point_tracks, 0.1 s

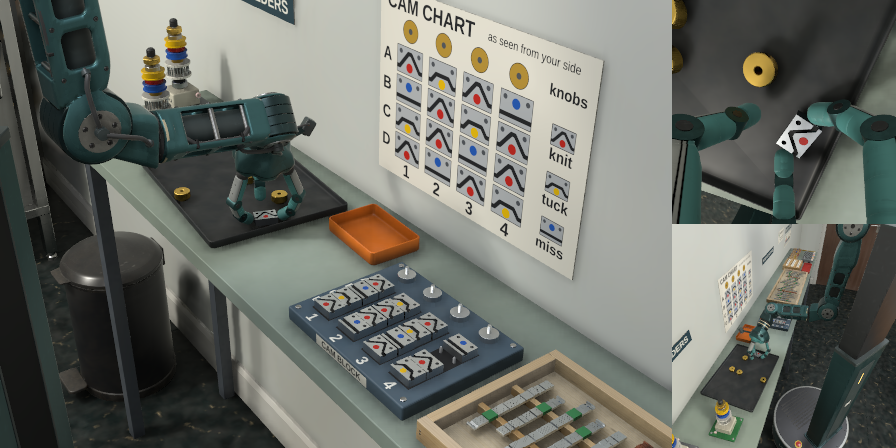R -117 -28 1457, -5 71 70, 22 69 -69, 47, tips 0 -31 152, 28 16 152, -27 16 152. Base. Camera 729, -1 -87 -50
0: (262.1, 148.6, 1.373)
1: (259.4, 191.8, 1.480)
2: (266.2, 220.0, 1.435)
3: (0.000, -0.031, 0.152)
4: (0.028, 0.016, 0.152)
5: (-0.027, 0.016, 0.152)
base: (0.000, 0.000, 0.000)

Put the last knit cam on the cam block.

0: (262.1, 148.8, 1.373)
1: (259.5, 192.3, 1.480)
2: (266.2, 220.0, 1.435)
3: (0.000, -0.029, 0.152)
4: (0.026, 0.015, 0.152)
5: (-0.026, 0.015, 0.152)
